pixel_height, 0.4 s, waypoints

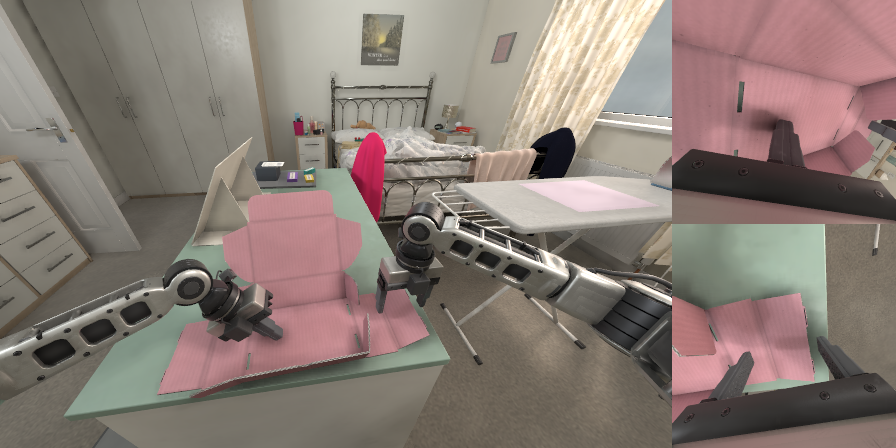R 144 413 329, -3 100 -1, 98 3 19, 88. L -127 444 279, 53 84 11, 83 -54 15, 0. Base. Head -8 32. Camera 460, 0 53 85, 100 0 0

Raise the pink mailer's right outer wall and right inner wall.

R398309022500500498464 L276335006499500501501 B500500500
